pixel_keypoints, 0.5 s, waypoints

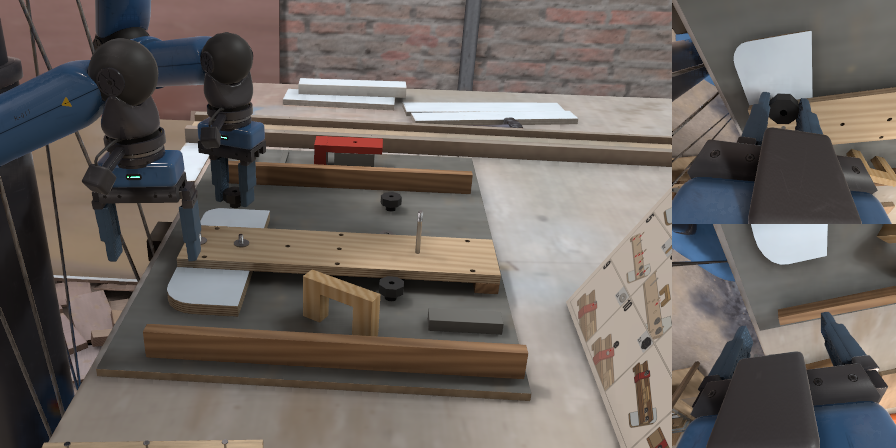R -228 30 944, 4 89 45, 100 -1 -8, 90. L -164 -48 1221, -1 89 46, 92 19 -34, 36. Base. Camera 1411, 2 -89 -46

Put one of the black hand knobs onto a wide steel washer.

R303402499276535500361534500 L358361455369469466356470447 B500500500
